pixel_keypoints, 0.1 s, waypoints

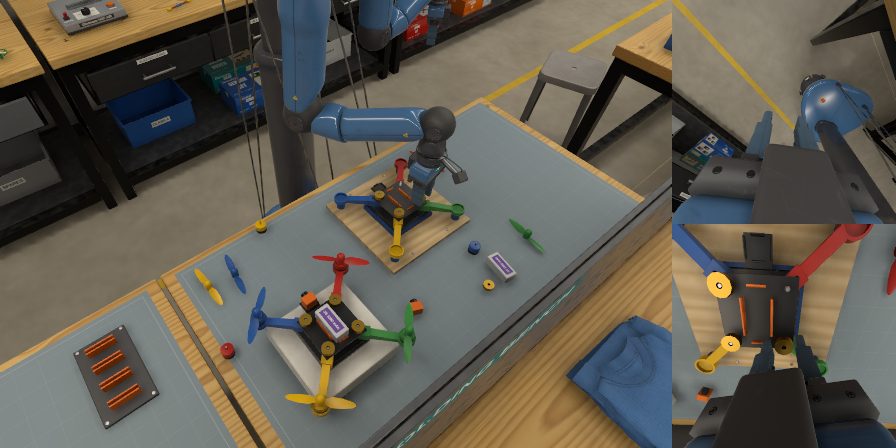R 215 -72 1125, 0 62 79, 62 -61 49, 33. L 326 -639 1541, 0 62 78, -20 77 -61, 33. Base. Camera 1720, 0 -62 -78

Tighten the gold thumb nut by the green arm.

R592404500579462504587450497 L599169500593228500594216500 B500500500
